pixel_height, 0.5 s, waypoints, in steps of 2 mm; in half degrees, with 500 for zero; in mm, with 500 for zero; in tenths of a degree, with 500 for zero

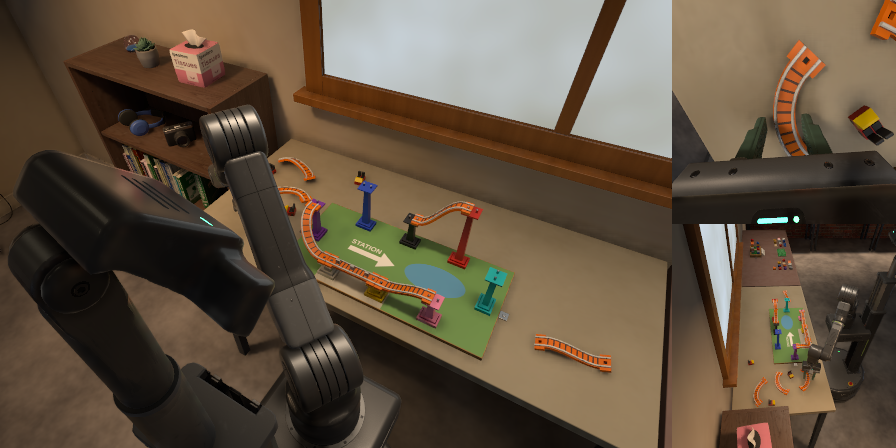R -265 873 921, -5 99 10, 70 -3 71, 43. Base. Camera 1706, -2 70 72, 100 2 0

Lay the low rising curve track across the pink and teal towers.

R256224407500501500460 B500500500
